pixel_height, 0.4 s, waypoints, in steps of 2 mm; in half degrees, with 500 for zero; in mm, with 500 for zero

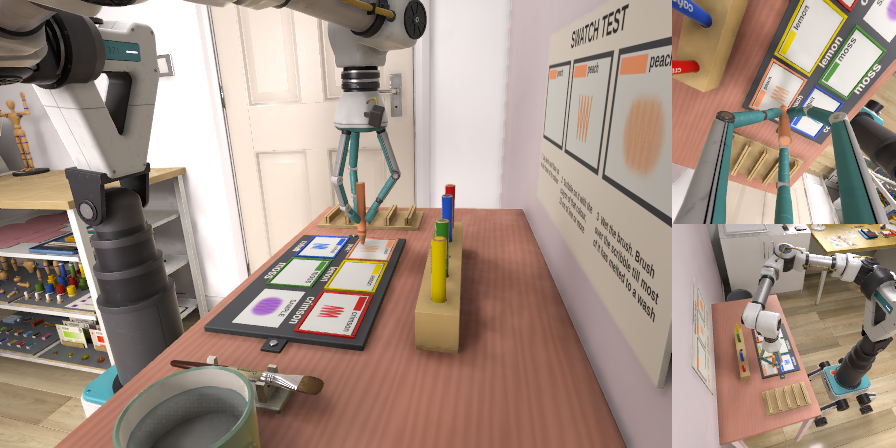R 29 200 659, -4 100 2, -95 -5 30, 9, tips 0 -11 199, 10 5 199, -10 5 199. Camera 1024, -2 31 95, 100 7 0

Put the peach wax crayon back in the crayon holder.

R381190437495500479508t500520492i475486488m526483486
